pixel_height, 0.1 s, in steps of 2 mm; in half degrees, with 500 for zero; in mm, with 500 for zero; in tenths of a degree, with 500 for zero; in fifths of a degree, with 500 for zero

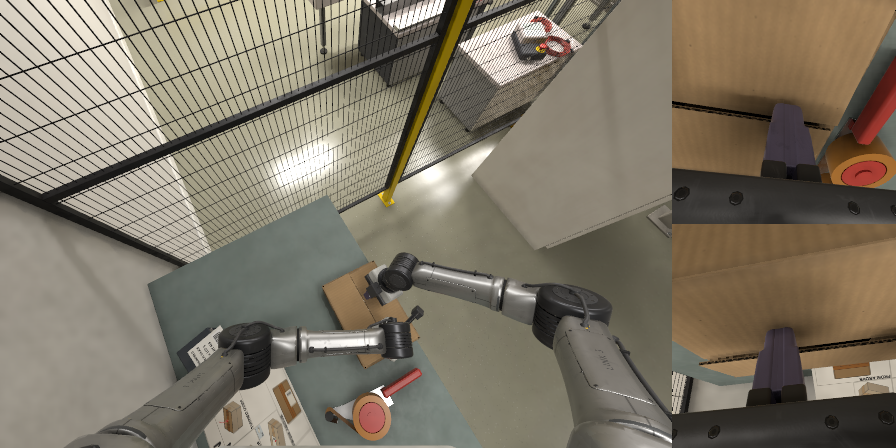R 106 859 109, -37 91 -20, 49 1 -87, 0. L 141 859 -14, 3 100 1, 49 -1 -87, 0. Base. Head 0 69. Camera 1844, 0 93 36, 100 0 0

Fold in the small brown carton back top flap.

R370293492500500500501 L384336486499500503501 B500500500
